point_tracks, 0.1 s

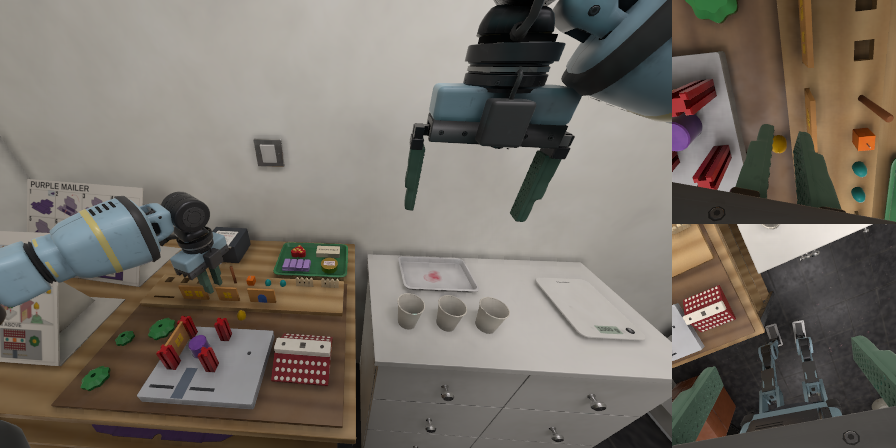R 150 -24 292, 0 84 54, 98 12 -18, 110. L -306 150 622, 0 84 54, 38 -50 78, 19. Base. Camera 580, 0 -84 -54
0: (499.6, 85.5, 0.227)
1: (405.7, 196.8, 0.304)
2: (524.6, 208.1, 0.281)
10: (197.7, 245.0, 0.557)
11: (217.8, 278.0, 0.637)
12: (205.9, 288.7, 0.607)
base: (0.000, 0.000, 0.000)

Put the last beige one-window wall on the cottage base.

10: (203.8, 242.4, 0.572)
11: (221.7, 274.7, 0.653)
12: (212.4, 285.5, 0.621)
